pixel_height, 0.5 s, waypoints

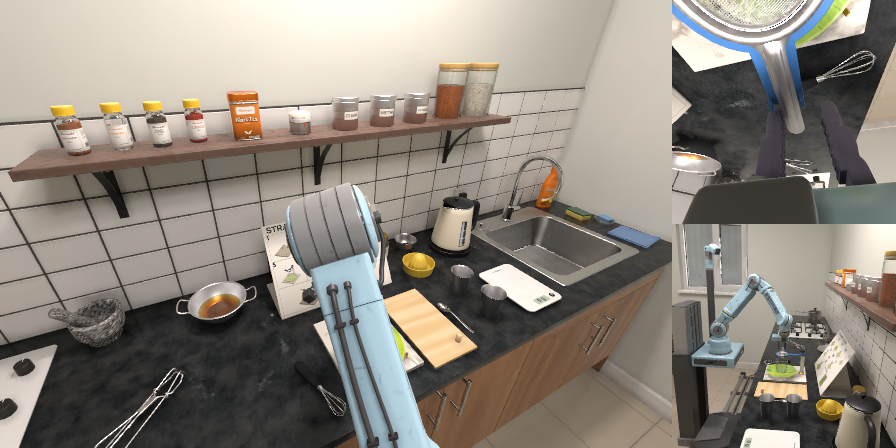R 9 579 553, -18 98 -8, 44 1 -90, 28. Base. Camera 731, 0 48 88, 100 0 0

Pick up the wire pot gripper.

R328315177501493499500 B500500500
